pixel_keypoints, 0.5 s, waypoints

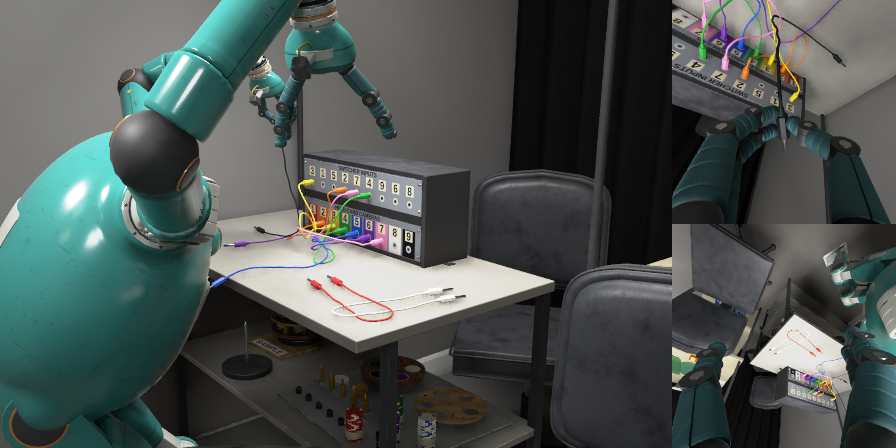R -3 -126 956, 16 84 52, -96 1 28, 126, tips 0 -75 146, 12 74 147, -12 74 147. L -136 -259 1814, 33 73 60, -88 1 47, 6, tips 0 11 144, 12 -13 146, -12 -13 147. Base. Camera 490, 0 -97 -23

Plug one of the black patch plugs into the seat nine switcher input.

R482231500 L422227459446282463452282463t500472482i500523489m500525487 B500500500
